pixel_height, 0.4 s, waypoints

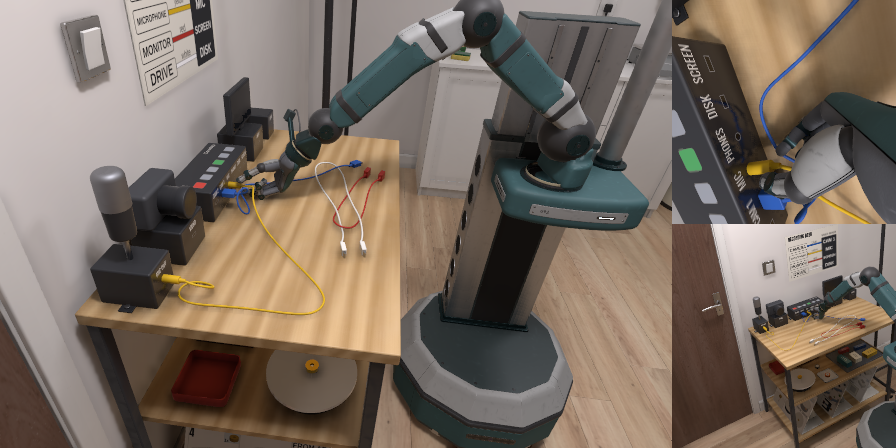R -188 487 880, -94 23 -25, 15 95 29, 13, tips 15 27 124, 15 66 125, 6 43 74. Base. Camera 525, 3 55 83, 100 -5 0

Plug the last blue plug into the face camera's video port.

R258176057508493492499t500500500i500500501m500500500 B500500500
